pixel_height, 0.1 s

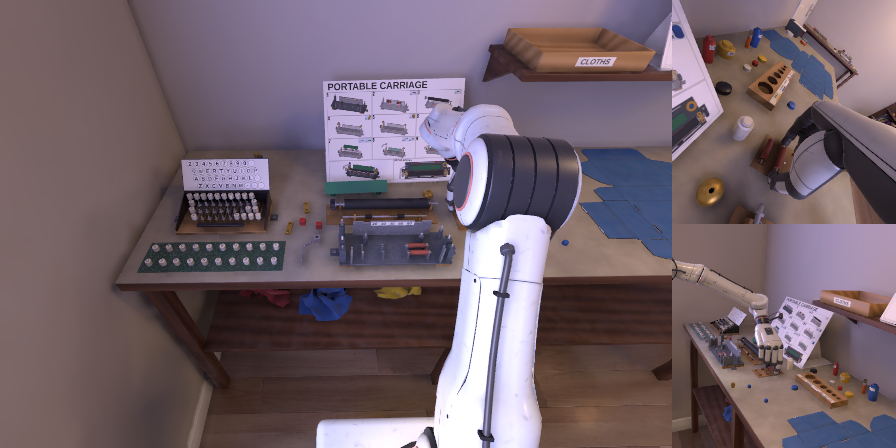R 372 607 678, 0 100 0, 100 0 2, 35, tips 21 28 176, 21 105 178, 9 62 105, -14 57 93, -30 56 84. Base. Camera 628, 0 71 71, 100 0 0

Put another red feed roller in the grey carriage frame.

R466205020500500500497t501502500i500497500m500500496r500501497l501500497
